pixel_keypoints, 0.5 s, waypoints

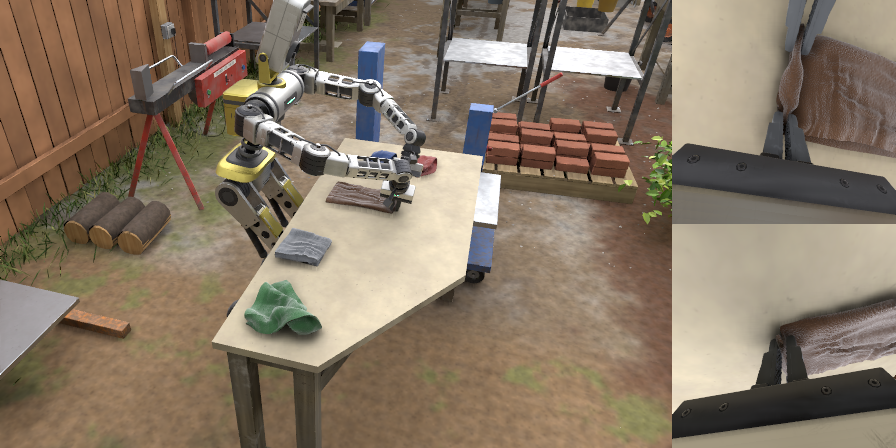R 209 -61 1923, -1 53 85, -96 -25 14, 8. L 238 -116 2004, -24 95 19, -94 -27 18, 5. Base. Camera 1803, 1 -83 -56

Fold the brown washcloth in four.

R558435495557467495552465495 L568398496558445496562445497
